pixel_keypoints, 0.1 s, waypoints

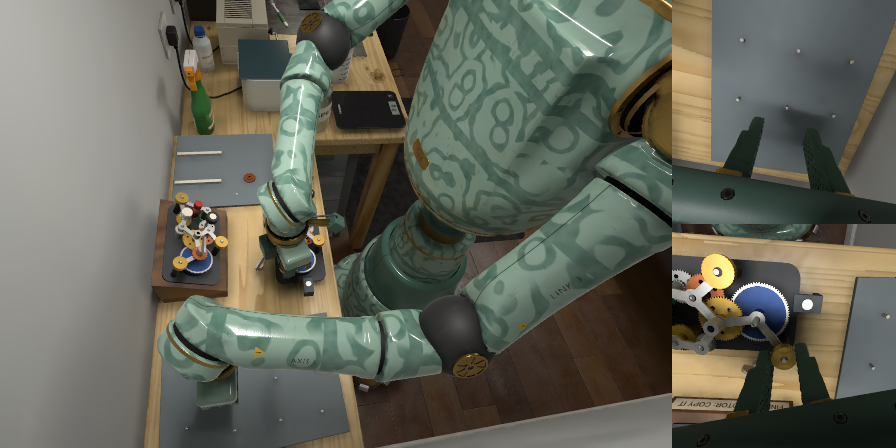R -97 80 721, -12 55 83, 43 78 -45, 23. L -170 236 581, -12 54 83, 16 84 -52, 40. Base. Camera 731, 12 -54 -84

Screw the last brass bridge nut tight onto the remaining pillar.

R450511501447549498452571504 L380695500391753500392693500 B500500500
